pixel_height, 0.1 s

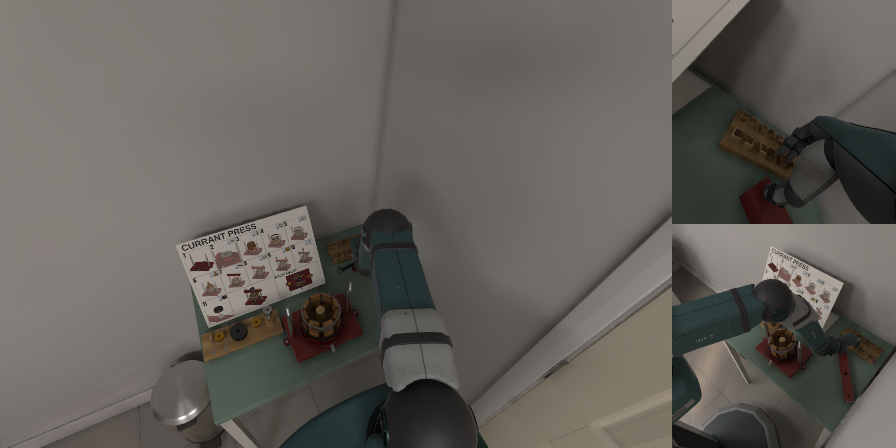R 76 972 760, 1 96 28, -6 -28 96, 45, tips 13 17 124, 21 77 125, 4 77 125. Base. Camera 1014, 0 72 69, 100 0 0

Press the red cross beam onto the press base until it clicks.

R350258040499499503505t509495501i500500500m500500500 B500500500
